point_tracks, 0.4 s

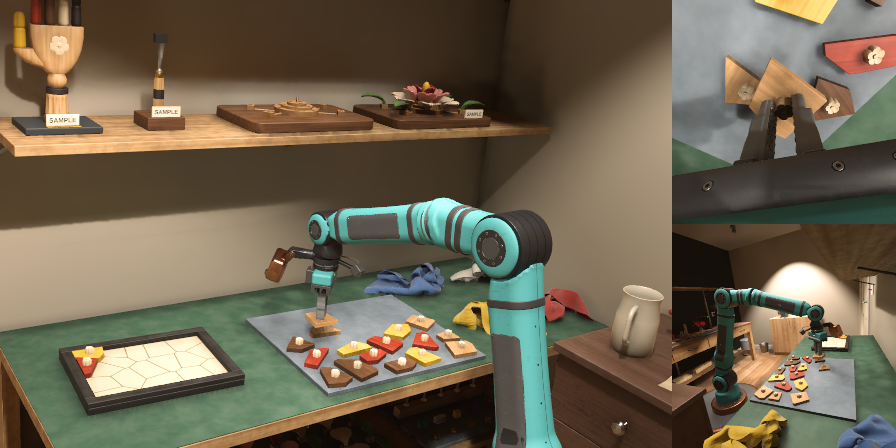R -37 221 1947, -9 95 30, -16 29 -95, 17. Camera 896, 10 -95 -30
0: (324.6, 266.6, 1.910)
1: (321.7, 308.5, 1.964)
2: (319.1, 314.3, 1.929)

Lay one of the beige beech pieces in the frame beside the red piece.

0: (281.8, 272.7, 1.841)
1: (278.5, 317.3, 1.887)
2: (276.7, 320.6, 1.868)
